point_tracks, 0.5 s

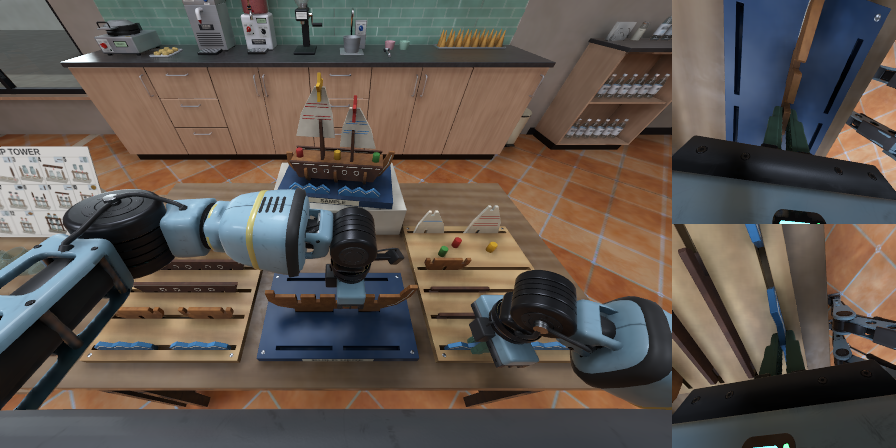R 295 255 484, -1 68 73, 0 73 -68, 7. L 25 162 503, -1 68 73, 0 73 -68, 7. Base. Head 0 47. Camera 545, 0 -68 -73
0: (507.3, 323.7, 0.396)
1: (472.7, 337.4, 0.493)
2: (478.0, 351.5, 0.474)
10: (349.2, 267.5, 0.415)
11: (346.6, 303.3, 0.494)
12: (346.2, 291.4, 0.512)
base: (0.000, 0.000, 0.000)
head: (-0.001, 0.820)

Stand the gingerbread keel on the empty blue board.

0: (507.4, 323.8, 0.396)
1: (473.4, 339.2, 0.490)
2: (477.3, 349.6, 0.477)
10: (348.9, 272.2, 0.427)
11: (346.3, 304.8, 0.508)
12: (346.0, 296.2, 0.521)
